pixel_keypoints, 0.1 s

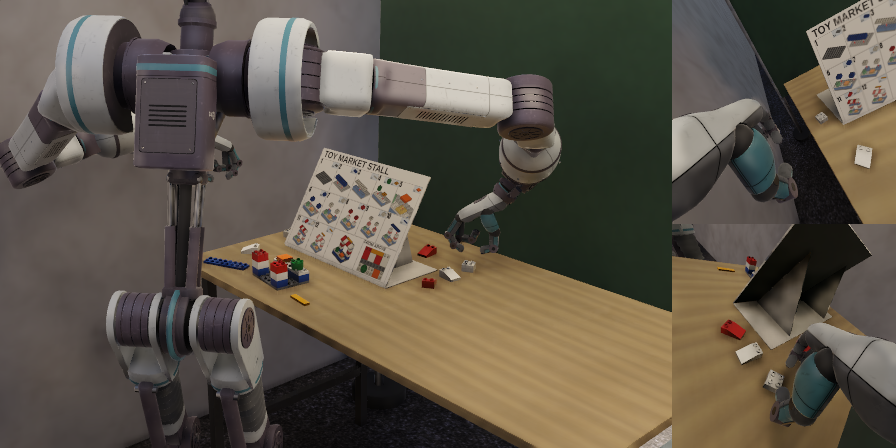R 361 77 2221, -3 98 20, -94 -9 34, 24, tips 24 27 133, 25 89 135, 9 54 93. L -337 -125 2424, 6 98 21, -75 18 -64, 24, tips 24 -27 133, 25 -88 135, 9 -55 92. Base. Camera 826, 0 -95 -32

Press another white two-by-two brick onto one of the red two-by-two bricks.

R636478499642547499623543500t500500500i500501500m500500500 L380373500376436499391433501t500500500i500500500m500500500 B500500500
